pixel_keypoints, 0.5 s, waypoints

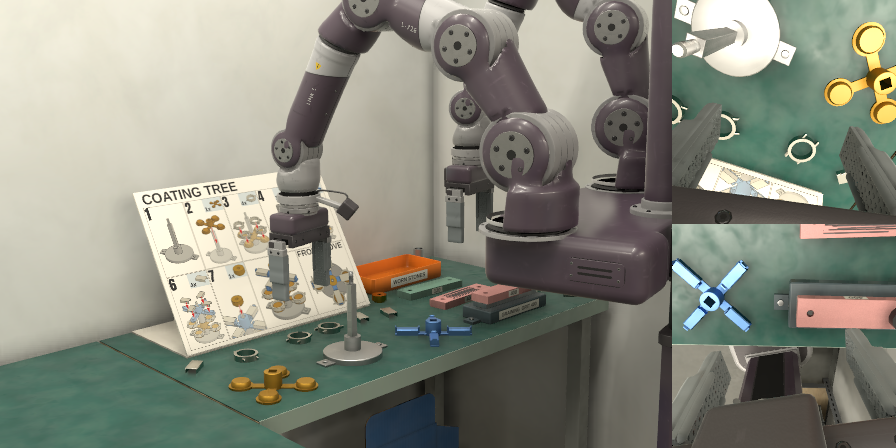R 244 12 1627, 3 98 20, 60 -18 78, 94. L -56 99 1452, 3 98 20, -60 18 -78, 94. Base. Camera 519, -3 -98 -20

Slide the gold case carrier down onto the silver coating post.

R632411500 L460487498448604509479589485 B500500500
